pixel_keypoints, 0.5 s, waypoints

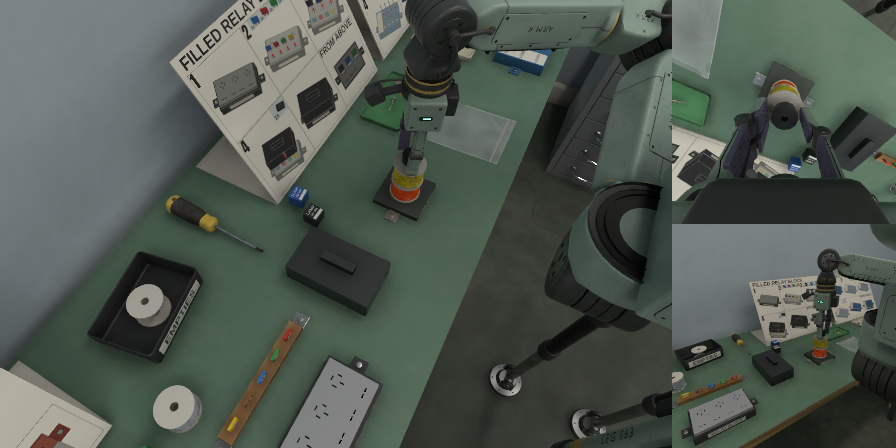R 127 -118 749, 1 53 85, -4 85 -53, 41. Base. Camera 694, -1 -53 -85

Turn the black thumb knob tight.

R586311500558383490592403511
